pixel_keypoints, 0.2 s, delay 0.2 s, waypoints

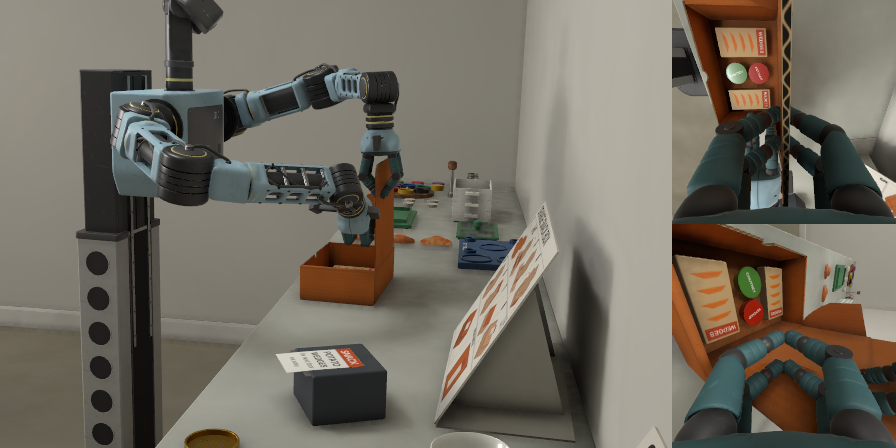R 56 19 1757, 20 41 89, 16 -91 38, 0, tips 18 -6 130, 19 7 130, -19 6 129, -19 -7 130. L 100 -70 1764, 5 98 17, 97 0 -25, 0, tips 19 4 130, 19 -8 131, -19 -8 130, -19 4 130. Base. Camera 502, 2 -98 -19

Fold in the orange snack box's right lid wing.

R500475503510519502512502503t500501499i500497499m500498500r500503499 L544372501552456501540456502t500473481i500541467m500537471r500464469 B500501500
